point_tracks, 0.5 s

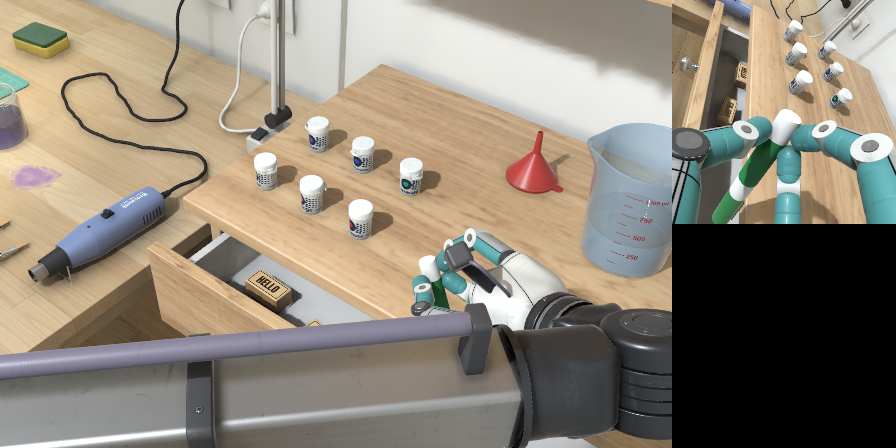R 100 50 748, -47 -21 86, 83 -43 35, 13, tips 0 -18 146, 9 9 143, -8 9 143. Camera 650, 1 -75 -66
0: (524.8, 314.3, 0.645)
1: (426.3, 283.5, 0.742)
2: (453.3, 268.0, 0.753)
3: (0.000, -0.018, 0.146)
4: (0.009, 0.009, 0.143)
5: (-0.008, 0.009, 0.143)

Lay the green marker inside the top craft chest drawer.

0: (514.9, 358.6, 0.681)
1: (427.0, 318.9, 0.780)
2: (442.7, 309.6, 0.787)
3: (0.000, -0.008, 0.141)
4: (0.005, 0.002, 0.139)
5: (-0.005, 0.002, 0.139)
